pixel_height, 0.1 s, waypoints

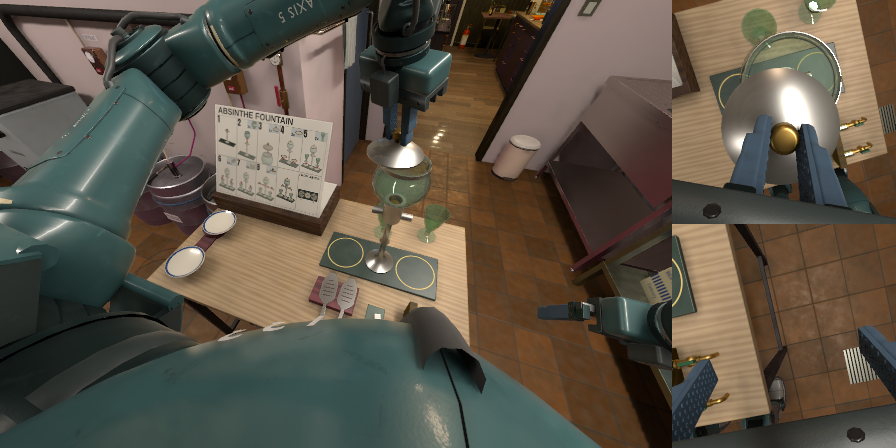R 423 398 121, 11 94 33, 94 1 -34, 110. L 106 185 365, 21 96 20, 68 0 -73, 20. Base. Head 20 49. Camera 642, 0 75 66, 100 0 0

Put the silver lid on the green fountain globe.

R585325244500500500500 L405134451501504499496 B499500500
